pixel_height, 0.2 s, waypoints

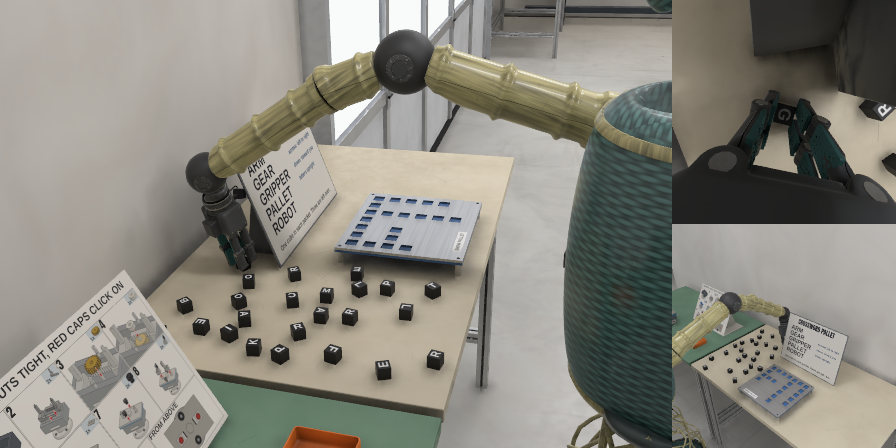R -249 798 1509, 20 96 19, 72 -1 -70, 24. Base. Camera 833, -2 43 90, 100 4 0

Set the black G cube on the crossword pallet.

R240255035500500500476
